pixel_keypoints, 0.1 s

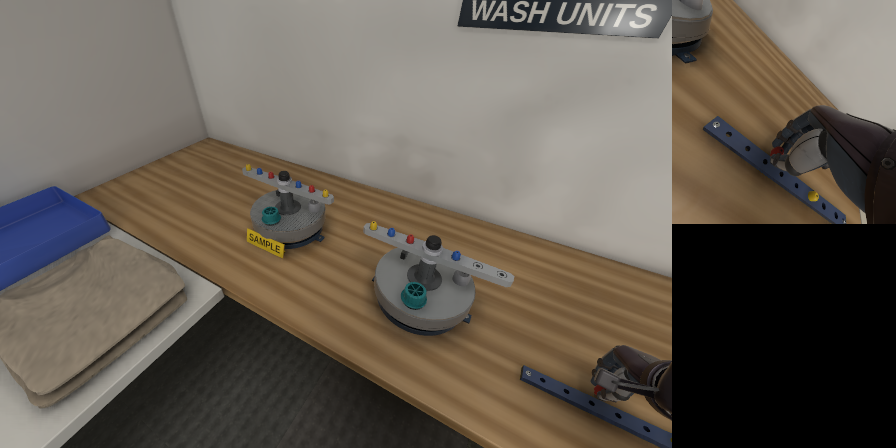R 407 249 457, 0 77 63, 52 -54 66, 6, tips 13 29 104, 21 48 105, 5 48 105, -8 34 48, -18 34 43. Base. Camera 540, 0 -78 -63

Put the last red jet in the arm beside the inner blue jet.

R816633465762714474762696466t501512496i498494498m500493497r499501499l500501499 B500500500
